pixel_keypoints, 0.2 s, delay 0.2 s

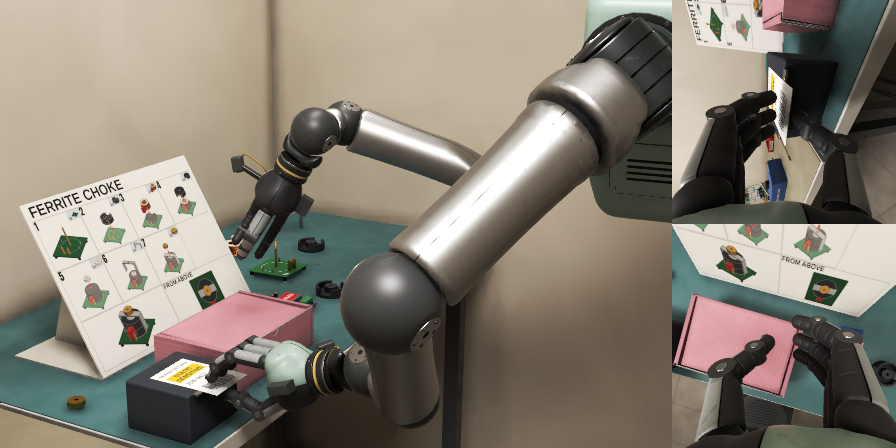R -150 38 1723, -49 80 33, 17 -29 94, 20, tips 0 -20 145, 23 18 146, 0 18 146, -23 18 146. L -148 220 1416, -84 16 52, 27 95 14, 17, tips 0 18 145, 23 -17 147, 0 -17 147, -23 -17 147. Base. Camera 1530, 0 -96 -28

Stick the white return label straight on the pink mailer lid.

R444446500408538499414525501t500500500i500501500m500500500r500501500 L464723500396746499391720501t500494500i500505500m500506500r500505500 B500500500
